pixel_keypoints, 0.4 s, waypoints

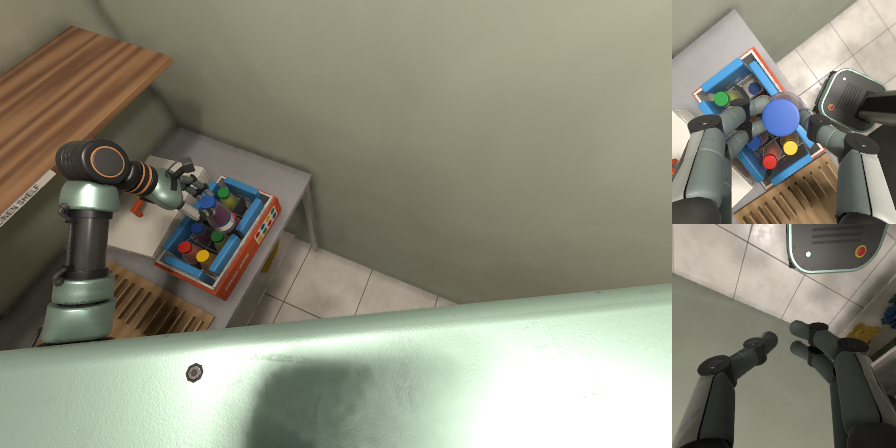R 224 285 787, -2 31 95, -99 9 -5, 12, tips 0 -15 146, 12 14 147, -12 14 147. L -296 -45 663, 35 22 91, 46 81 -37, 25, tips 0 21 145, 12 -22 146, -12 -22 147. Base. Camera 1668, 0 -44 -90

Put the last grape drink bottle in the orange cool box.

R595657500587653500574655500t500500500i500500500m500500500 L332436496379474498377458491t500468484i500526489m500528488 B500500500
